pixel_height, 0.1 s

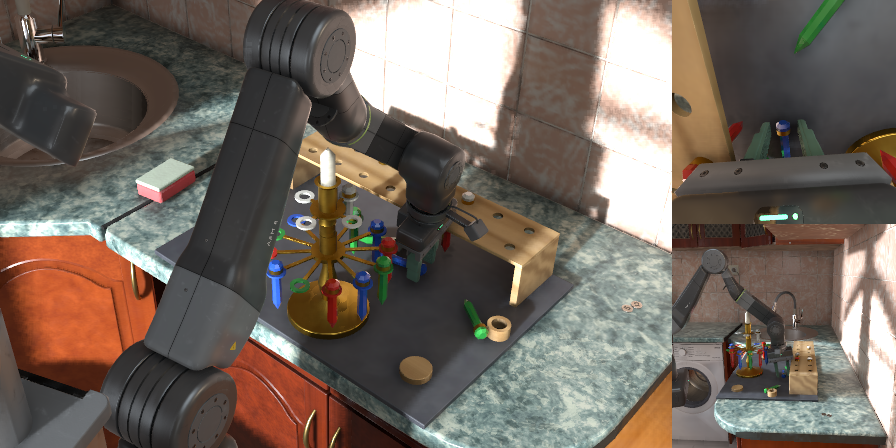R 140 964 1175, -2 98 18, -57 14 -81, 38. Base. Camera 996, 0 60 80, 100 0 0

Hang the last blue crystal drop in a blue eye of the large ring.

R420265029500500500462 B500500500
